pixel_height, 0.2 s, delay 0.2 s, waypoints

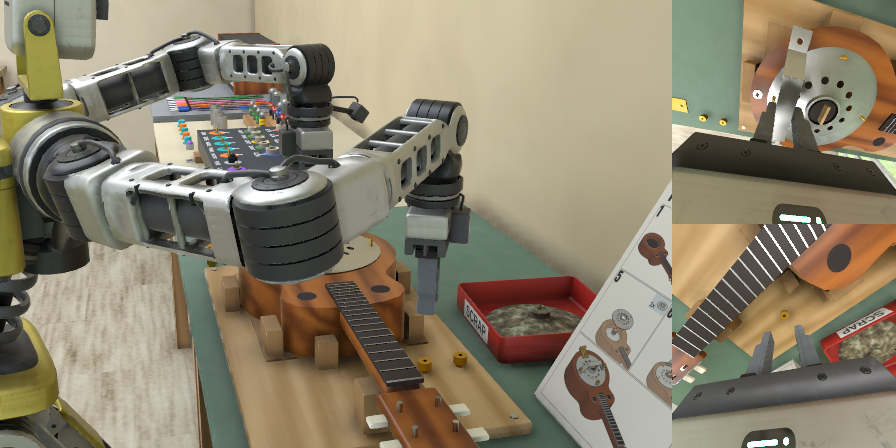R 111 388 897, 0 100 0, 22 0 98, 30. L -40 356 1198, 0 100 0, 25 0 -97, 23. Base. Camera 485, 0 31 95, 100 0 0

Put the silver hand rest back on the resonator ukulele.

R427297097 L313205136501500500490 B500500500
